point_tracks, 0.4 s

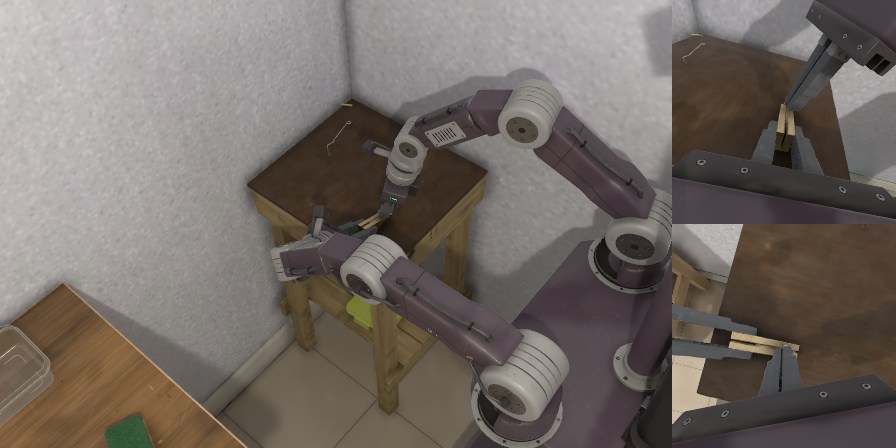R 110 -30 1647, -16 51 84, 24 -81 54, 1. L 65 11 1634, 59 -23 78, 77 46 -45, 21. Camera 2053, -8 -63 -77
0: (397.2, 179.0, 1.546)
1: (383.7, 213.0, 1.642)
2: (385.6, 205.5, 1.653)
10: (332.5, 241.6, 1.541)
11: (372.0, 232.3, 1.625)
12: (357.3, 223.7, 1.643)

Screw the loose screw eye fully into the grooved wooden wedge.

0: (397.5, 179.0, 1.547)
1: (383.0, 216.0, 1.638)
2: (386.4, 203.2, 1.658)
10: (332.6, 241.8, 1.542)
11: (368.6, 230.7, 1.631)
12: (360.9, 226.2, 1.640)
